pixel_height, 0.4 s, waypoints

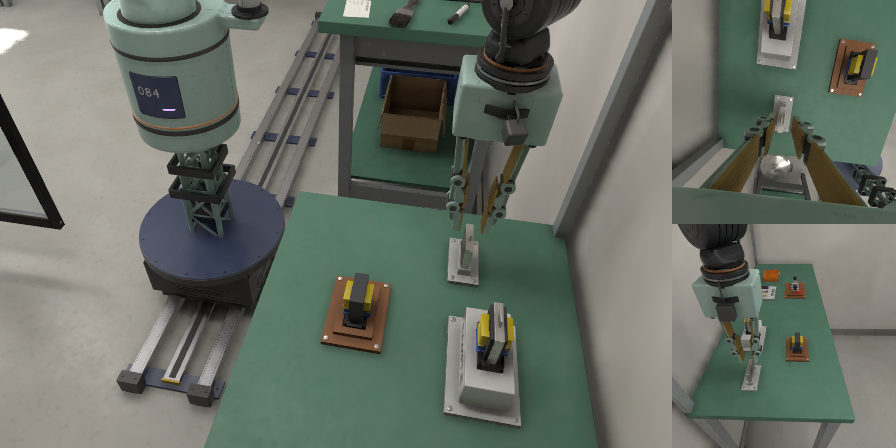R 217 557 592, -1 100 0, -98 0 19, 32. Camera 676, 1 70 71, 100 -1 0

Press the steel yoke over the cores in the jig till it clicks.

R475214115500500499500
